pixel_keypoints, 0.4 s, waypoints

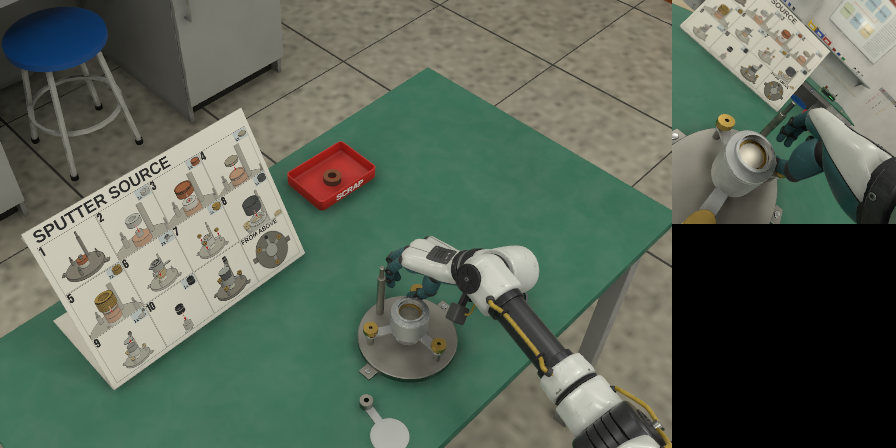R 117 107 1382, -27 48 83, -76 -64 12, 24, tips 18 29 124, 24 68 125, 6 68 126, -10 40 66, -21 40 59. Base. Camera 1166, -1 -67 -74

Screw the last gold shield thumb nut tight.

R594547499580607499557580499t495494501i500500500m500500499r500500500l500500500
